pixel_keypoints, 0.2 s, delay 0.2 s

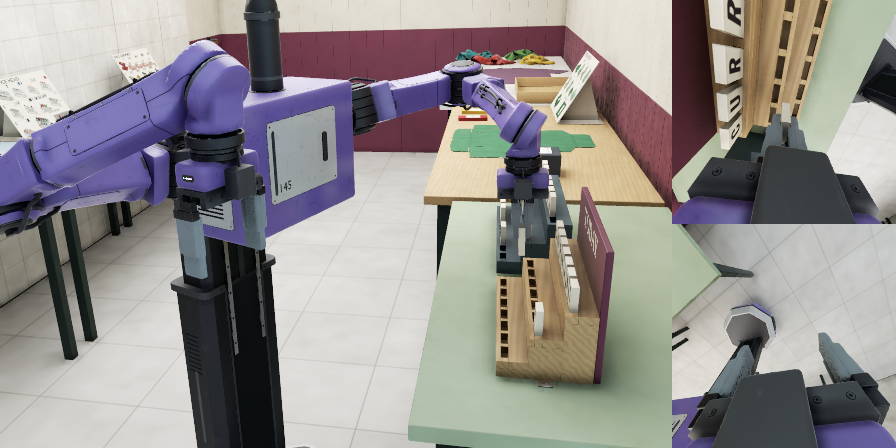R -136 35 849, 4 94 34, -58 30 -75, 94. L 368 13 1351, 8 94 32, -97 0 23, 11. Base. Camera 648, -4 -94 -34

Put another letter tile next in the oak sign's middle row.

R381401500421519500357564500 L689454417686548415697548416 B500500500
